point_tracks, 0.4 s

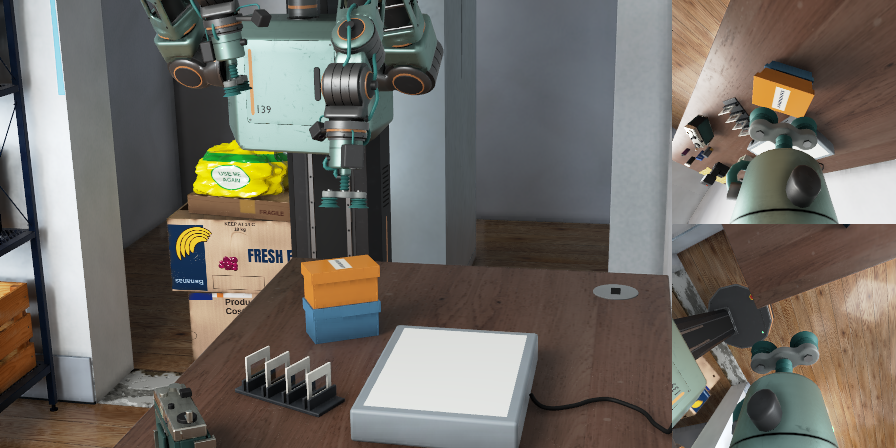R -172 -232 1972, 19 95 24, -33 29 -90, 40. L 12 -26 1746, -3 100 3, 96 2 28, 40. Camera 1386, -3 -96 -28
0: (222.9, 23.6, 1.943)
1: (244.1, 88.3, 1.999)
2: (230.1, 94.6, 1.945)
10: (345.6, 129.5, 1.743)
11: (361.3, 207.1, 1.755)
12: (324.4, 206.0, 1.738)

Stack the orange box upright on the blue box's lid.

0: (223.2, 23.6, 1.944)
1: (244.3, 88.4, 1.999)
2: (230.3, 94.6, 1.945)
10: (355.7, 107.6, 1.798)
11: (367.9, 183.3, 1.789)
12: (332.0, 178.5, 1.773)
